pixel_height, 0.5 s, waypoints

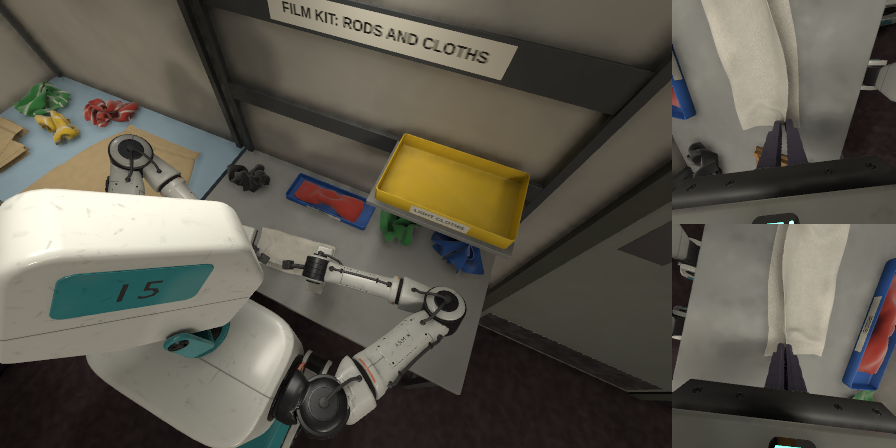R -50 944 363, 1 94 35, 28 -34 90, 2. L -287 944 428, -3 94 34, -27 32 -91, 9. Base. Camera 973, -1 87 49, 100 1 0

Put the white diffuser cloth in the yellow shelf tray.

R321273027495500501518 L252254027488500501511 B500500500
